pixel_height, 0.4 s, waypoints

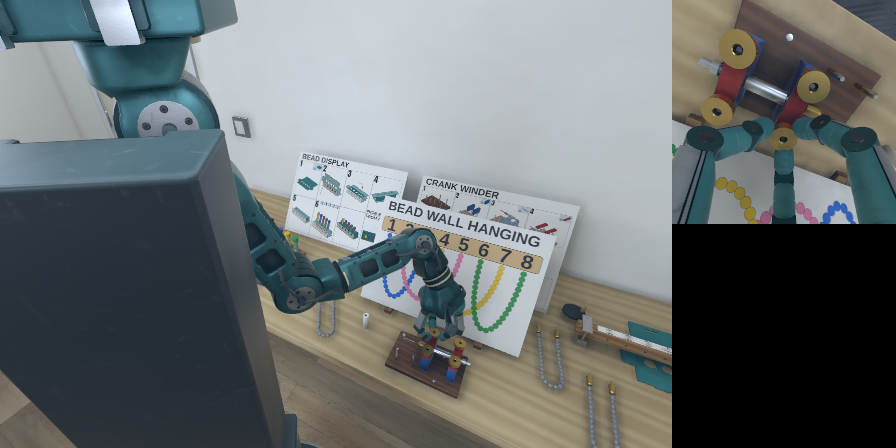R 212 659 519, 0 100 0, -83 0 55, 20, tips 0 -19 153, 16 9 152, -15 9 152. Base. Camera 738, -2 56 83, 100 3 0

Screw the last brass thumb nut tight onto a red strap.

R434330080500606500485t500508497i490495495m510495494 B500500500
